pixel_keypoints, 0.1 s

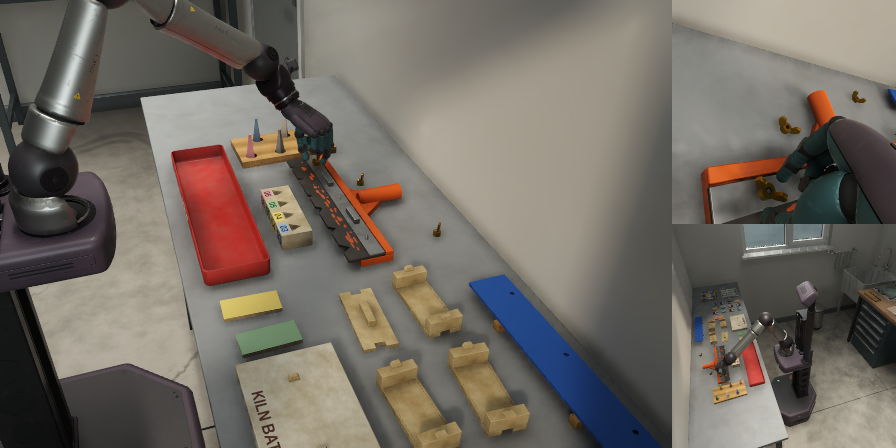R -47 -150 1428, -1 83 56, 94 20 -27, 14, tips 15 26 125, 15 67 126, 6 44 74, -10 40 66, -21 39 60. Base. Camera 1578, 1 -83 -56

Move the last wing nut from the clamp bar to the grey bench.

R478326494472399494484402495t500502500i500499500m501500500r499500500l500501500
